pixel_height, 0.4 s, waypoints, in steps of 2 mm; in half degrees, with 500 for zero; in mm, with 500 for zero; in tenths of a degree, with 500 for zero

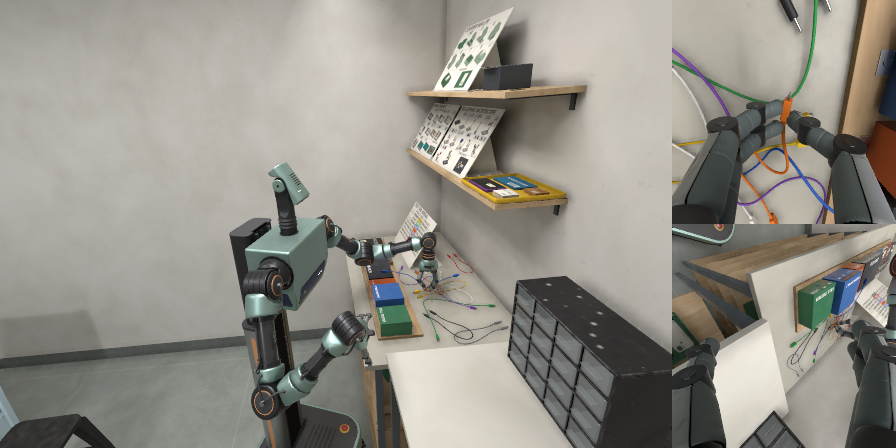R 44 769 945, 25 71 66, 2 -69 73, 126, tips 0 -75 146, 12 74 147, -12 74 147. L 369 911 1458, -4 99 -11, -100 -4 0, 2, tips 0 11 145, 12 -8 147, -12 -8 146. Base. Camera 1800, -3 35 93, 100 8 0

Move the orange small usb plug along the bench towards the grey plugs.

R367338515 L440296439509474496498t500489495i500510496m500508496 B500500500
